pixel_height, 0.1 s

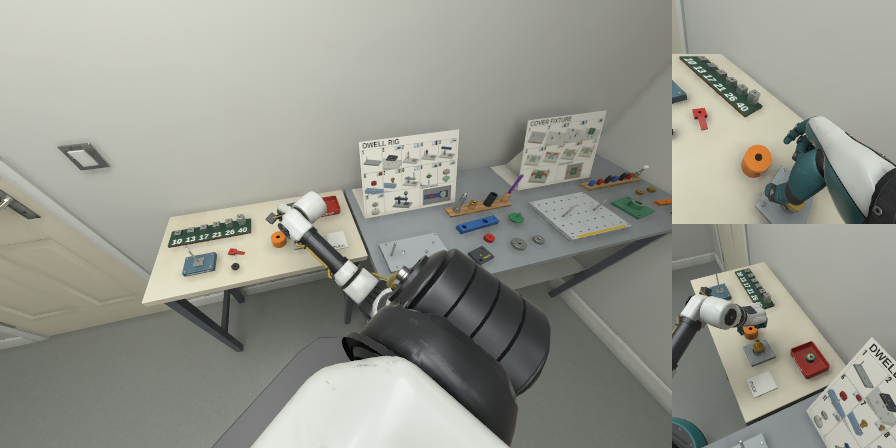R -180 607 512, -23 97 -1, -51 -11 86, 44, tips 15 6 124, 15 88 125, 7 43 74, -10 40 66, -22 39 60. Base. Head -47 49. Camera 694, 0 76 66, 100 0 0

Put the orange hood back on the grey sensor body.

R279227084505466486501t500500500i500500500m500501499r500500500l500500500 B500500500
